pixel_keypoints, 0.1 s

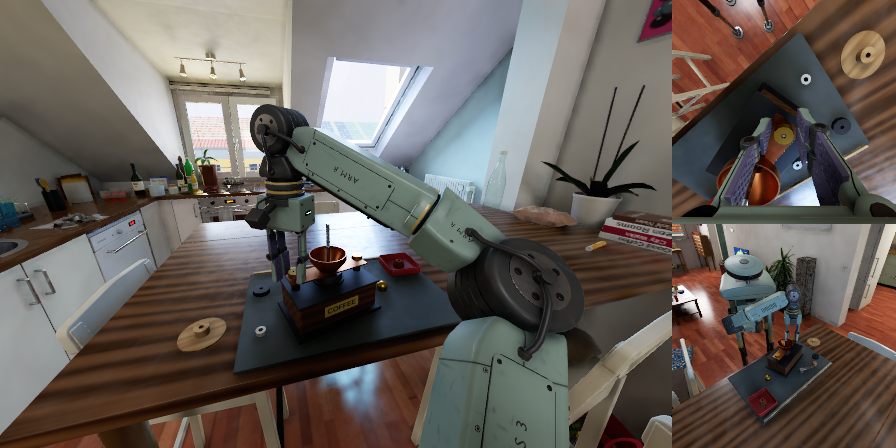R -86 89 426, -1 94 34, -92 -14 38, 32. Base. Head 13 19. Camera 352, 0 -95 -32

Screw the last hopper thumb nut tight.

R454477507471567533443568478 B500500500
